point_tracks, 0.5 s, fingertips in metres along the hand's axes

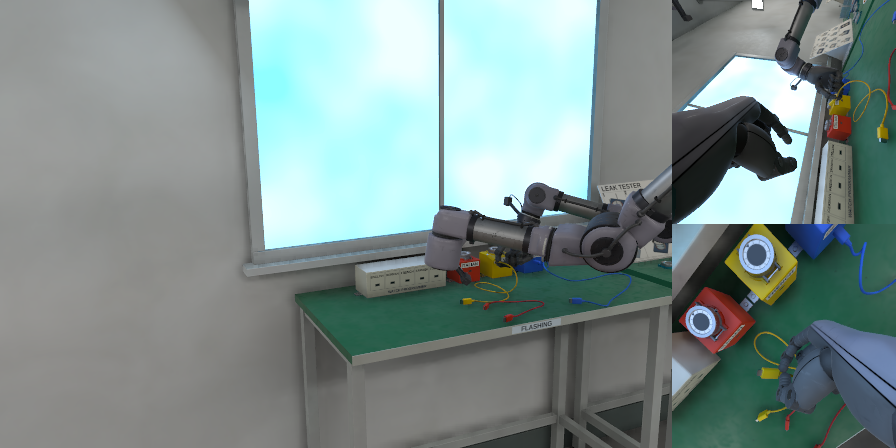R 456 112 1683, -77 61 -19, 45 73 51, 0, tips 14 38 109, 21 51 110, 5 45 63, -12 43 56, -28 40 51. L 268 59 1468, -19 31 93, -65 67 -36, 9, tips 15 -30 125, 22 -64 125, 5 -44 74, -11 -40 66, -27 -38 59. Base. Camera 555, -4 -98 -21
0: (525.6, 236.4, 1.705)
1: (494.5, 260.0, 1.678)
2: (496.7, 264.9, 1.688)
3 thumb: (0.014, 0.038, 0.109)
4 index: (0.021, 0.051, 0.110)
5 middle: (0.005, 0.045, 0.063)
6 ring: (-0.012, 0.043, 0.056)
7 little: (-0.028, 0.040, 0.051)
10: (462.2, 232.6, 1.356)
11: (439.9, 251.0, 1.463)
12: (446.7, 242.9, 1.473)
13 thumb: (0.015, -0.030, 0.125)
14 index: (0.022, -0.064, 0.125)
15 middle: (0.005, -0.044, 0.074)
16 ring: (-0.011, -0.040, 0.066)
17 little: (-0.027, -0.038, 0.059)
base: (0.000, 0.000, 0.000)

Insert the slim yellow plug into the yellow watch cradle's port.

0: (535.2, 238.5, 1.727)
1: (503.8, 263.8, 1.714)
2: (507.8, 268.8, 1.718)
3 thumb: (0.016, 0.044, 0.106)
4 index: (0.020, 0.044, 0.106)
5 middle: (0.005, 0.045, 0.064)
6 ring: (-0.012, 0.042, 0.057)
10: (462.0, 232.5, 1.357)
11: (439.7, 250.9, 1.463)
12: (446.5, 242.9, 1.474)
13 thumb: (0.015, -0.029, 0.125)
